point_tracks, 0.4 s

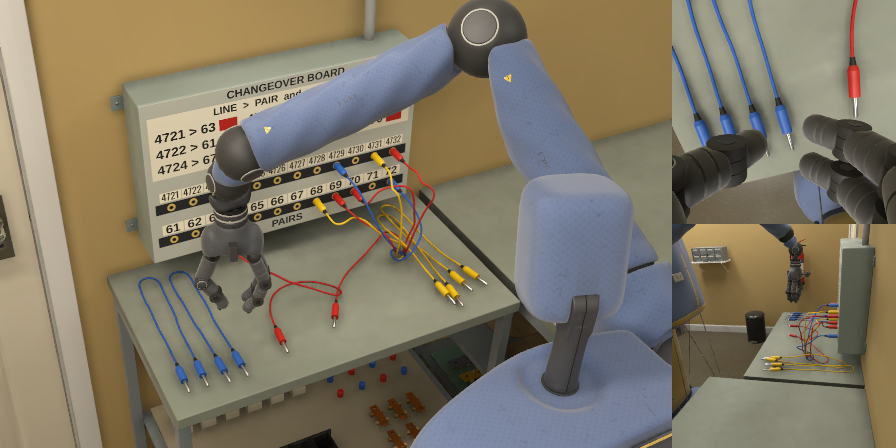R -188 138 1760, -2 82 57, 99 -6 13, 24, tips 0 -24 177, 15 22 178, -15 23 178. Base. Camera 1312, 3 -80 -60
0: (231.4, 245.2, 1.692)
1: (222.0, 298.2, 1.757)
2: (245.7, 296.6, 1.763)
3: (0.000, -0.024, 0.177)
4: (0.015, 0.022, 0.178)
5: (-0.015, 0.023, 0.178)
base: (0.000, 0.000, 0.000)

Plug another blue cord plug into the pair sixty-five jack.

0: (230.4, 262.0, 1.694)
1: (222.7, 316.6, 1.754)
2: (244.6, 310.2, 1.770)
